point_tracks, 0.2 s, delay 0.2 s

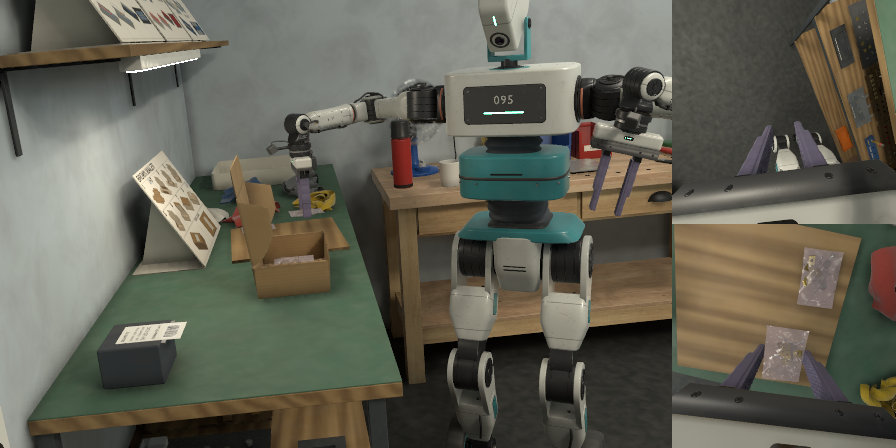R -92 -41 2144, 8 96 25, -18 -23 96, 71. L 566 -36 1499, -17 93 32, -95 -24 19, 40. Base. Camera 568, -8 -96 -26
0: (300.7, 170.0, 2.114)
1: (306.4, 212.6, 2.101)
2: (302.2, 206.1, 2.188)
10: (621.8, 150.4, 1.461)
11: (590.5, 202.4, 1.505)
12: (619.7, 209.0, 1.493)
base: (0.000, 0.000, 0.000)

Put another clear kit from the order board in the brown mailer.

0: (303.3, 167.9, 2.010)
1: (308.2, 212.4, 1.999)
2: (305.3, 206.5, 2.077)
10: (621.5, 150.4, 1.460)
11: (590.1, 202.3, 1.505)
12: (619.4, 208.9, 1.493)
